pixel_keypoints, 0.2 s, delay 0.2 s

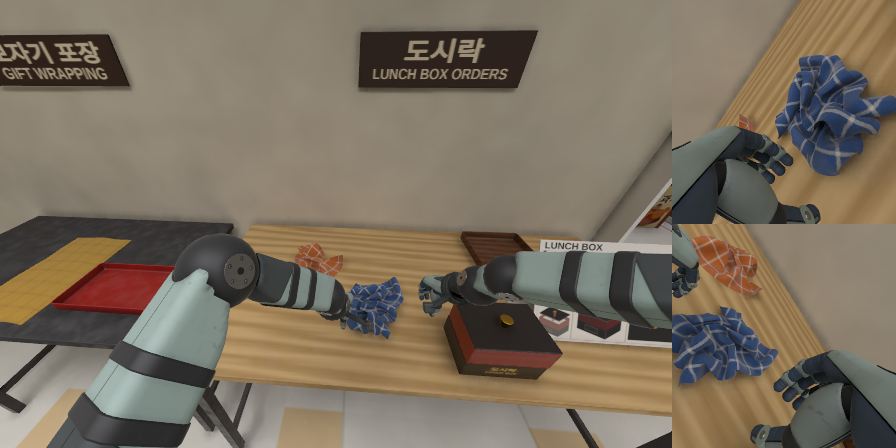R 233 204 610, 0 83 56, -12 -55 82, 36, tips 12 15 104, 18 64 105, 3 64 105, -11 64 102. L 27 269 693, 0 84 55, -24 53 -81, 42, tips 13 -12 104, 18 -66 105, 4 -66 105, -11 -67 103. Base. Camera 695, 0 -83 -56

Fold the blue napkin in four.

R602567500596634495586603505t500500500i500500500m500500500r500500500 L522600549519651552522629538t500498500i500502500m500501500r500502500 B500500500
